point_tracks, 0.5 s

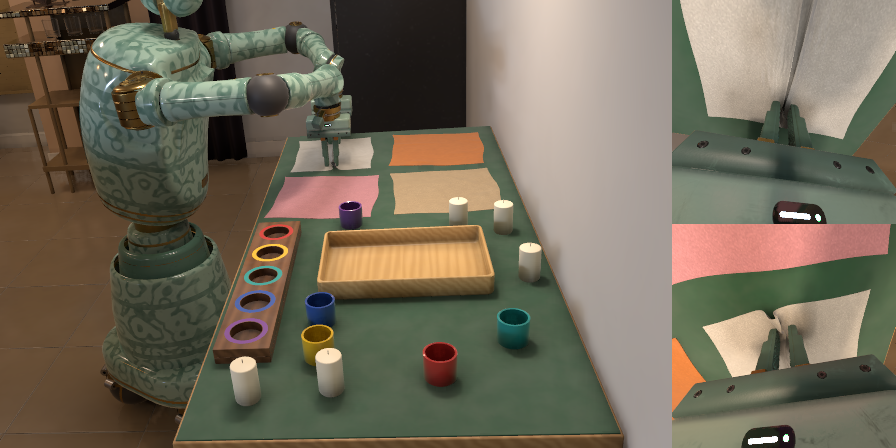R -12 -165 1832, 7 90 44, -100 5 7, 14. L -5 -241 1985, 7 90 44, -100 4 9, 13. Base. Camera 1467, -8 -90 -44
0: (326.9, 116.1, 1.779)
1: (336.9, 159.8, 1.830)
2: (324.2, 160.4, 1.833)
10: (330.1, 97.1, 1.933)
11: (327.6, 138.6, 1.987)
12: (339.0, 138.0, 1.984)
base: (0.000, 0.000, 0.000)

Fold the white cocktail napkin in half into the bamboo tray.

0: (326.8, 117.6, 1.779)
1: (335.7, 161.3, 1.831)
2: (324.8, 161.8, 1.833)
10: (330.3, 98.4, 1.935)
11: (328.7, 139.7, 1.988)
12: (338.3, 139.2, 1.986)
